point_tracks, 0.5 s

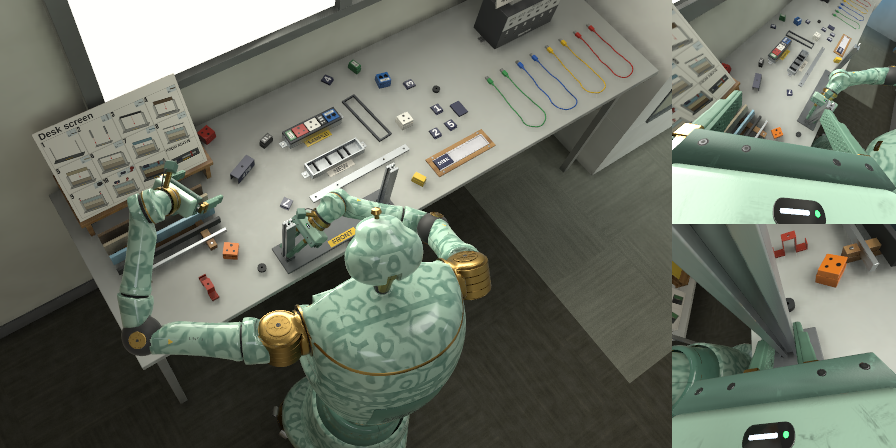R -146 76 2014, -70 65 29, -56 -76 34, 26. L -343 -93 1681, 39 -28 87, 83 53 -20, 110. Base. Camera 2642, 8 -46 -88
0: (314.1, 222.5, 1.979)
1: (290.6, 254.3, 2.006)
2: (282.5, 242.6, 2.022)
10: (169.2, 197.9, 1.576)
11: (218.9, 199.5, 1.668)
12: (178.3, 172.9, 1.695)
base: (0.000, 0.000, 0.000)

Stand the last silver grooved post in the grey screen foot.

0: (313.8, 222.6, 1.979)
1: (293.7, 259.2, 2.000)
2: (279.1, 238.5, 2.028)
10: (169.2, 198.1, 1.576)
11: (218.9, 199.6, 1.668)
12: (178.3, 173.0, 1.694)
